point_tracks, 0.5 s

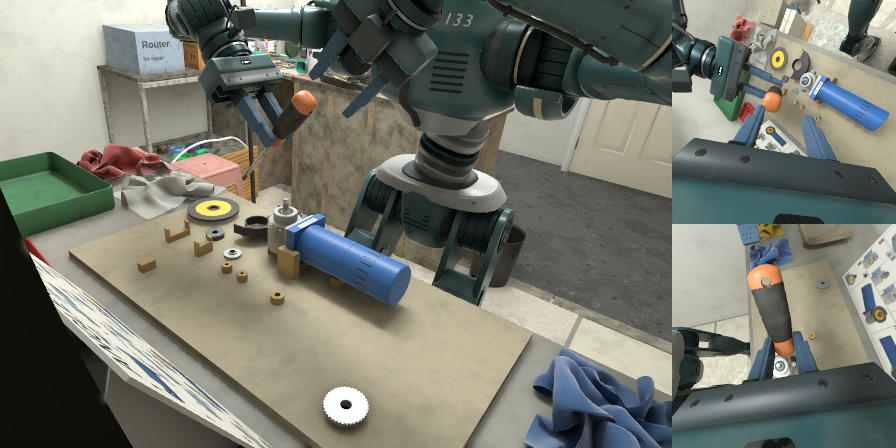R -86 -128 655, 52 85 -5, -62 33 -71, 26. L 0 -169 569, -56 45 70, 66 75 6, 52. Base. Camera 438, 7 -88 -47
0: (232.7, 64.3, 0.661)
1: (286.2, 130.8, 0.671)
2: (263.5, 137.0, 0.639)
10: (398.7, 14.3, 0.485)
11: (354.4, 109.9, 0.571)
12: (316.0, 65.8, 0.567)
base: (0.000, 0.000, 0.000)

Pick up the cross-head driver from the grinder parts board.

0: (232.7, 64.2, 0.661)
1: (280.0, 132.5, 0.662)
2: (270.1, 135.1, 0.648)
10: (366.2, 23.3, 0.508)
11: (325.2, 115.4, 0.588)
12: (294.7, 70.8, 0.595)
